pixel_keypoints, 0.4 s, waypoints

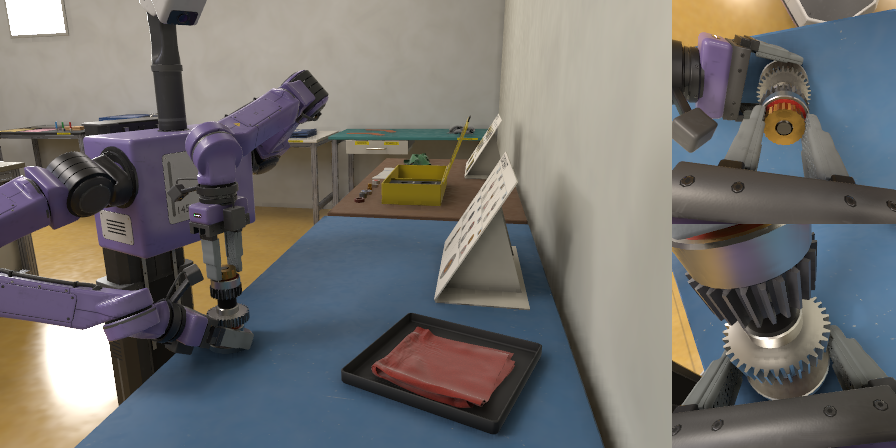R -195 199 963, 58 29 76, 75 15 -64, 83. L -196 78 930, 3 96 27, 57 -24 79, 39. Base. Camera 466, -2 -96 -27

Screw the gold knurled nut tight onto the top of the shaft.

R340646500378650497409672504 L384465499402563475375564525 B500500500
